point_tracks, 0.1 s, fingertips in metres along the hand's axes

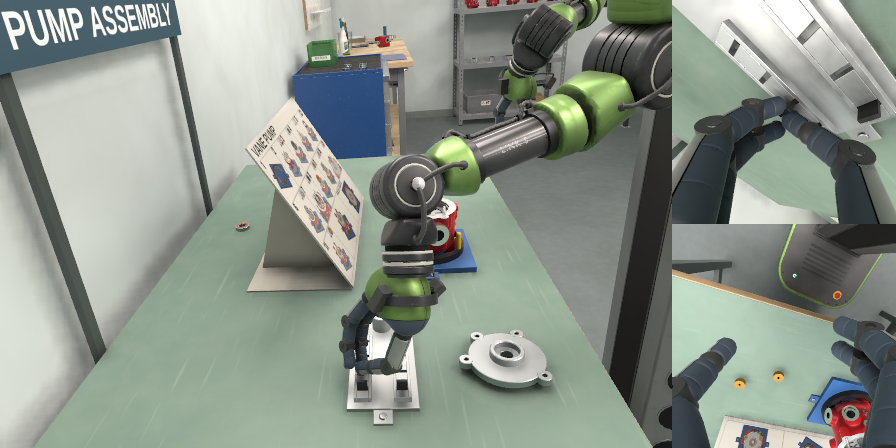R 393 -188 1100, 8 91 41, 31 37 -88, 82, tips 0 -51 145, 12 49 146, -12 49 146. L 32 179 652, -38 79 47, 51 61 -61, 0, tips 0 7 145, 12 -7 147, -12 -5 146. Base. Camera 1319, -9 -91 -41
0: (517.2, 81.7, 1.051)
1: (499.8, 132.6, 1.145)
2: (528.7, 142.8, 1.055)
3 thumb: (0.000, -0.051, 0.145)
4 index: (0.012, 0.049, 0.146)
5 middle: (-0.012, 0.049, 0.146)
10: (400.5, 293.1, 0.596)
11: (363.9, 366.0, 0.646)
12: (355.7, 354.1, 0.659)
13 thumb: (0.000, 0.007, 0.145)
14 index: (0.012, -0.007, 0.147)
15 middle: (-0.012, -0.005, 0.146)
base: (0.000, 0.000, 0.000)

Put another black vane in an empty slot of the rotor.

0: (517.2, 81.7, 1.050)
1: (499.7, 132.6, 1.145)
2: (528.8, 142.9, 1.055)
3 thumb: (0.000, -0.050, 0.145)
10: (400.1, 286.8, 0.592)
11: (363.3, 360.7, 0.643)
12: (355.1, 348.8, 0.655)
13 thumb: (0.000, 0.004, 0.144)
14 index: (0.012, -0.003, 0.145)
